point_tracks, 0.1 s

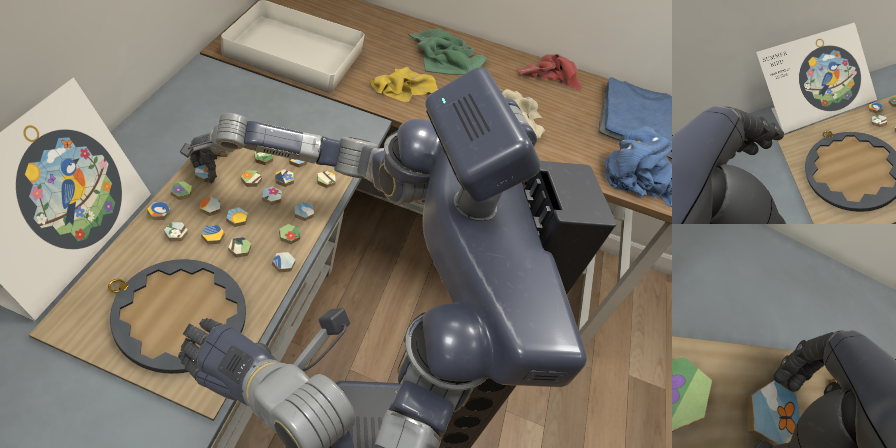R -343 -140 1564, -13 67 73, -59 -65 49, 53, tips 15 12 124, 24 80 125, 6 81 125, -10 40 66, -22 39 59. L -134 173 826, -10 21 97, 86 51 -2, 96, tips 15 12 123, 21 -106 124, 4 -106 125, -13 -107 122, -28 -104 102. Base. Camera 1122, 13 -67 -73
0: (202.3, 133.4, 1.476)
1: (210.5, 177.7, 1.546)
2: (197.1, 160.9, 1.582)
3: (0.015, 0.012, 0.124)
4: (0.024, 0.080, 0.125)
5: (0.006, 0.081, 0.125)
6: (-0.010, 0.040, 0.066)
7: (-0.022, 0.039, 0.059)
10: (231.4, 347.9, 0.709)
11: (273.5, 370.3, 0.825)
12: (201.6, 326.9, 0.827)
13: (0.015, 0.012, 0.123)
14: (0.021, -0.106, 0.124)
15: (0.004, -0.106, 0.125)
16: (-0.013, -0.107, 0.122)
17: (-0.028, -0.104, 0.102)
base: (0.000, 0.000, 0.000)

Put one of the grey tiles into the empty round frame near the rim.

0: (202.5, 133.9, 1.477)
1: (209.9, 177.1, 1.550)
2: (198.0, 162.3, 1.581)
3: (0.015, 0.013, 0.124)
4: (0.024, 0.075, 0.125)
5: (0.006, 0.076, 0.125)
7: (-0.022, 0.039, 0.060)
10: (231.5, 348.0, 0.709)
11: (273.6, 370.4, 0.824)
12: (201.6, 327.0, 0.827)
